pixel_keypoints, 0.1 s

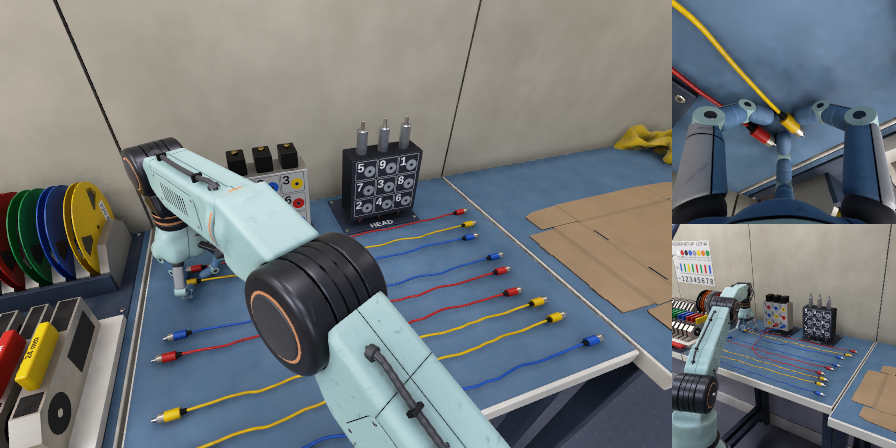R -277 114 647, -4 80 60, -79 34 -51, 27, tips 0 -21 132, 18 11 132, -19 11 133. Base. Head -18 38. Camera 488, 0 -79 -62

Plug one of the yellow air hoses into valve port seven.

R343515502369580499348594503t500502501i496498501m504497500 B500500500
